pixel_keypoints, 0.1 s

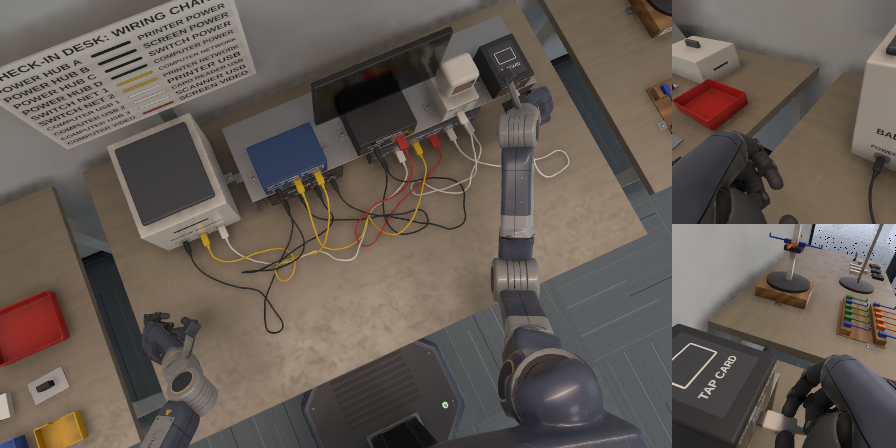R 413 -286 1194, -17 -25 95, 92 -40 6, 3, tips 15 35 105, 18 62 109, 6 45 63, -10 43 56, -22 42 51. L -336 197 1105, 10 -28 95, 98 21 -4, 13, tips 17 -27 106, 17 -67 108, 7 -44 74, -10 -40 66, -21 -39 59. Base. Camera 1996, 0 -19 -98

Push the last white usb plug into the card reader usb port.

R701310501670311501676306501t504523484i506471477m500500500r500500500l500500500 L317679500350640500332634500t499500500i500500500m500500500r500500500l500500499 B500500500
